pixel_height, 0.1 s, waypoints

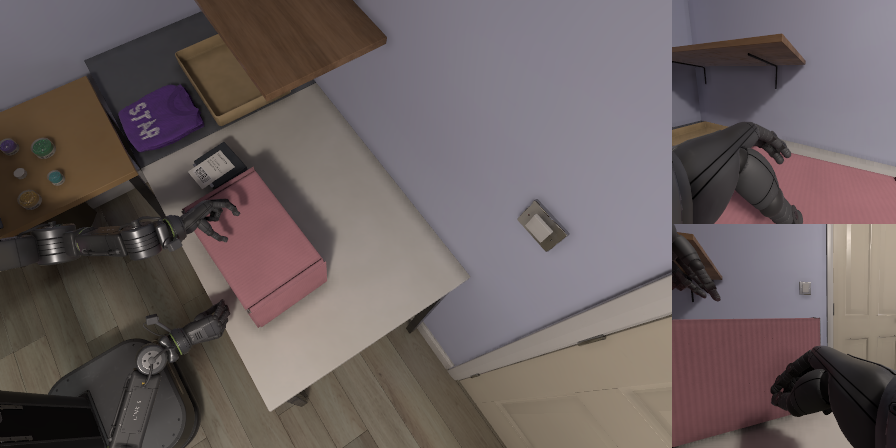R -292 1100 265, 27 59 76, 92 -38 -3, 0, tips 13 35 104, 20 43 105, 5 40 104, -8 34 51, -18 34 46. L -248 942 427, 76 64 -4, -25 25 -94, 53, tips 2 2 103, 20 -63 105, 5 -64 105, -8 -34 55, -18 -33 50. Base. Camera 1169, 0 91 41, 100 0 0

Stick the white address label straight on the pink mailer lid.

R219306072t500505498i499498500m500499500r500500500l500500500 L210197226522506506483t510483502i500500500m500500500r500500500l500500500 B500500500
